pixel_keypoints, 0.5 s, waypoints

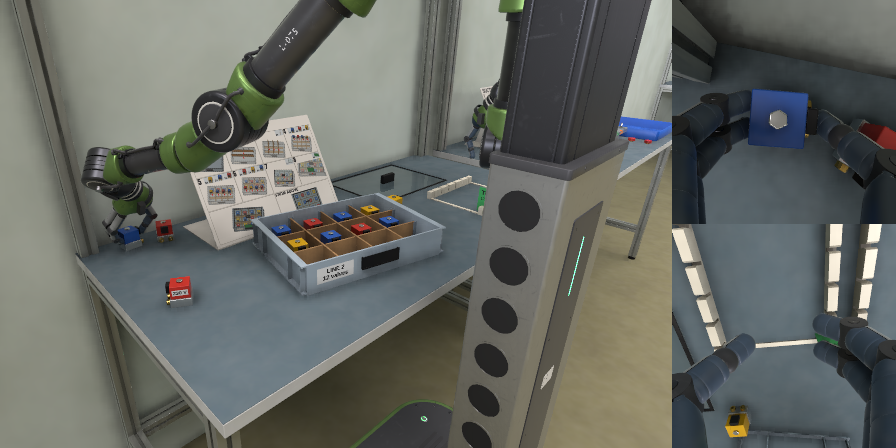R 451 -211 1364, 0 91 41, 69 30 -66, 44, tips 0 -31 146, 12 30 147, -12 30 147. L -514 21 1102, -36 69 63, 65 -31 70, 41, tips 0 29 145, 12 -29 146, -12 -29 146. Base. Camera 512, 1 -91 -41

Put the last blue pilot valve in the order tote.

R649338500636394498652400502t500501500i500500500m500499500 L306464463311513461293523470t500485496i500513497m500513497 B500500500
